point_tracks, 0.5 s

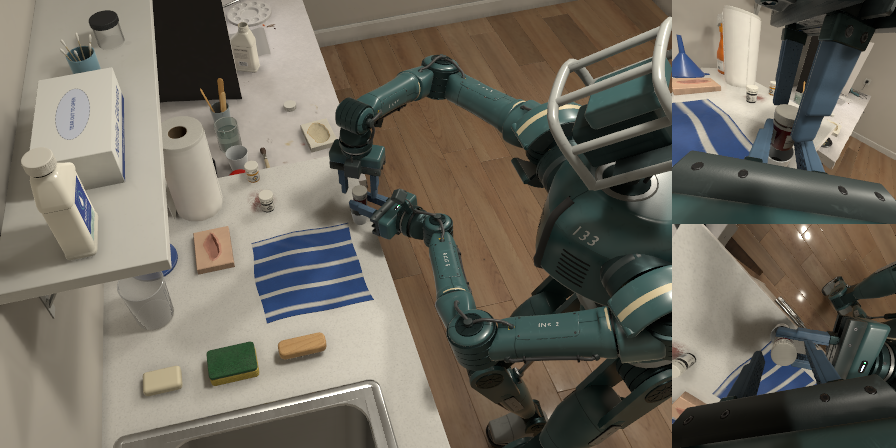R 52 -77 1528, 7 66 75, 95 18 -25, 56. L 53 -53 1555, -77 -33 55, 62 -61 50, 28. Camera 1196, -7 -66 -74
0: (355.7, 148.1, 1.438)
1: (342.1, 185.5, 1.537)
2: (375.1, 191.2, 1.518)
10: (402.5, 216.7, 1.489)
11: (365.2, 193.0, 1.567)
12: (352.3, 205.6, 1.543)

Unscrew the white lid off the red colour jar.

0: (355.6, 147.8, 1.439)
1: (354.1, 187.4, 1.531)
2: (362.8, 188.9, 1.526)
10: (402.5, 216.7, 1.489)
11: (361.5, 196.5, 1.560)
12: (356.0, 201.9, 1.550)
